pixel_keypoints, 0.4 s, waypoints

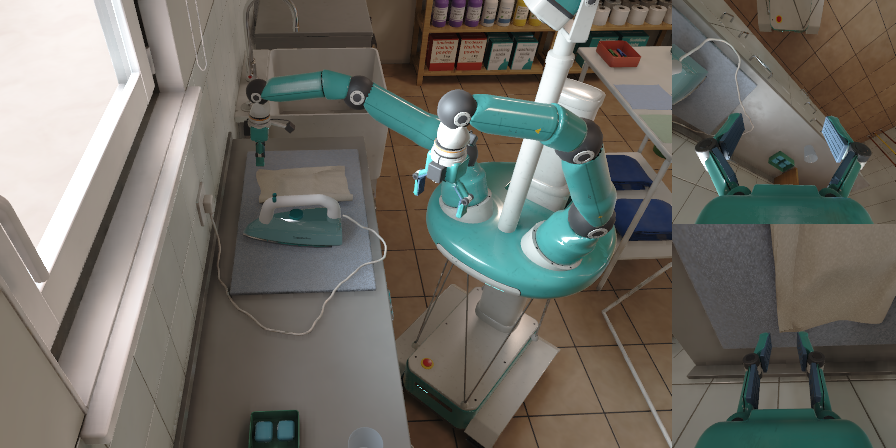R -238 -210 1675, -7 72 69, 5 69 -72, 34. L 223 -44 1145, -1 73 69, 74 47 -48, 96. Camera 1080, 1 -72 -69

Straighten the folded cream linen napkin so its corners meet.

R424369517425407516424422517 L610401500
